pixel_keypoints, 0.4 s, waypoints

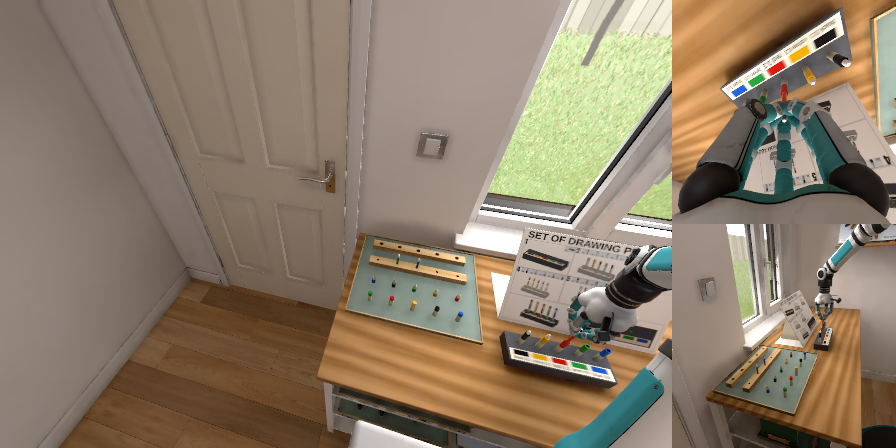R 614 269 721, 0 73 68, 14 -67 73, 3, tips 0 -9 146, 9 -3 148, 6 8 148, -6 8 147, -9 -3 148. Base. Camera 845, 0 -73 -68

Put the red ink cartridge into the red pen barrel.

R769624513740665515737657508t500504498i490504494m493491494r505494496l511505493 B500500500
